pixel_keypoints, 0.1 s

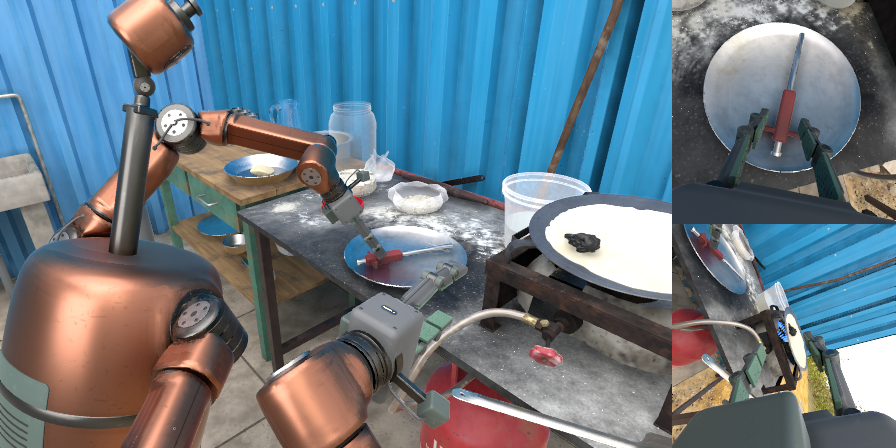R 146 98 586, 64 -23 73, 14 -91 -40, 69. L 99 54 1118, 54 69 48, 25 42 -87, 53. Camera 1403, -4 -90 -44

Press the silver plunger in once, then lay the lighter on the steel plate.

R559662501600648500615565500 L501451471533516460521490485
